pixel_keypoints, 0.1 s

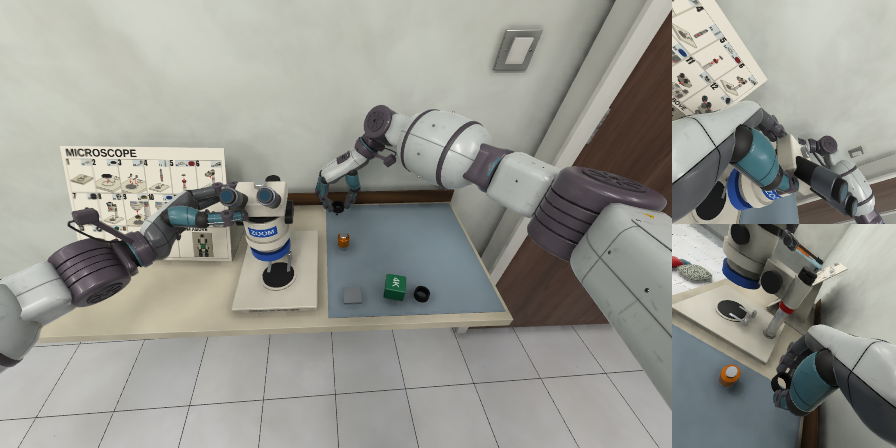R 7 -59 836, 0 74 68, -100 2 -2, 27, tips 21 34 153, 33 81 154, 9 80 154. L -194 -38 568, 98 -14 16, 21 56 -80, 75, tips 20 -18 156, 32 -110 157, 9 -118 154. Base. Head -3 43. Camera 1354, 0 -73 -68

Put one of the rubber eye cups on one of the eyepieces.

R502401436508457447496457447t502516496i499492498m500493498 L337482503401485516403455494t499483498i499509501m500500500 B500500500 E501500
